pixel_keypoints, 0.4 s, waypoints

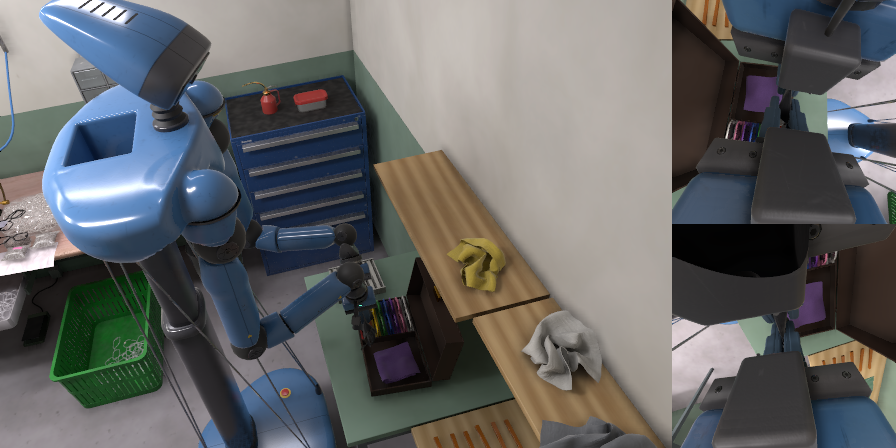R 88 286 1542, 22 65 73, 97 -25 -7, 7. L 84 252 1568, 25 97 -4, -97 25 6, 15. Base. Camera 1463, -9 -75 -66

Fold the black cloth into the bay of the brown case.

R520606500524638500531636500 L515563500521621500529618501 B500500500
